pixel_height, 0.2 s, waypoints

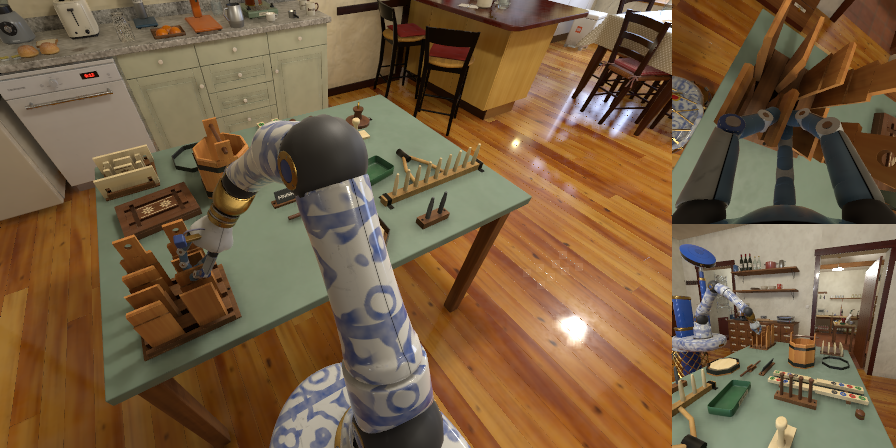R -319 586 417, -54 78 -31, -48 1 88, 2, tips 0 -13 146, 5 5 145, -4 5 146. Base. Camera 730, 0 72 69, 100 0 0

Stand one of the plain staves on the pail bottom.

R190266159500500500533t500529480i469480469m531480468 B500500500
